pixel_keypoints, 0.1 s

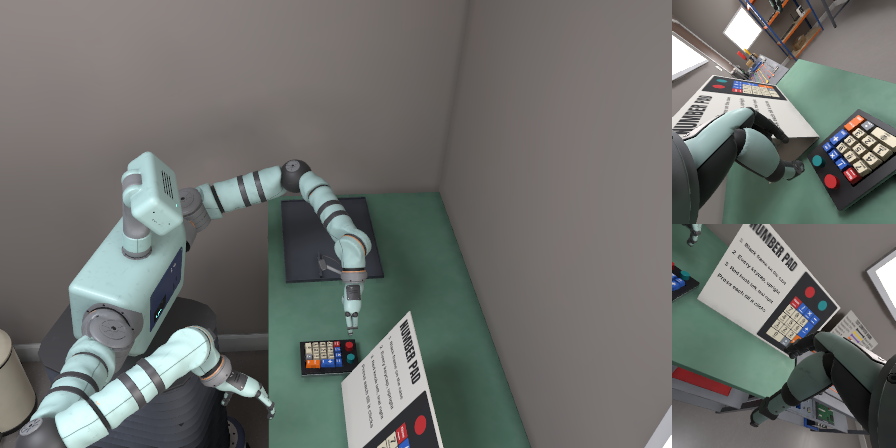R -182 376 1280, -3 77 63, 98 16 -14, 81, tips 13 -10 103, 18 89 104, 3 90 105. L 34 257 1570, -2 81 59, -9 -59 80, 19, tips 13 -17 104, 13 -61 106, 5 -36 62. Camera 1331, 3 -77 -63

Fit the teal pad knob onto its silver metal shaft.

done
